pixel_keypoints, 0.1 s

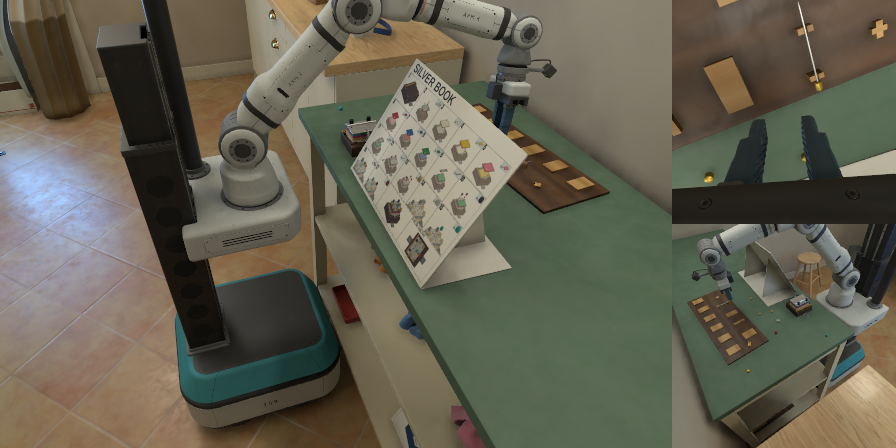R 395 -226 1140, -5 88 46, 16 47 -87, 28. Base. Camera 1506, -1 -77 -64

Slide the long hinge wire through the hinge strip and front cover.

R685306502669376499681385500
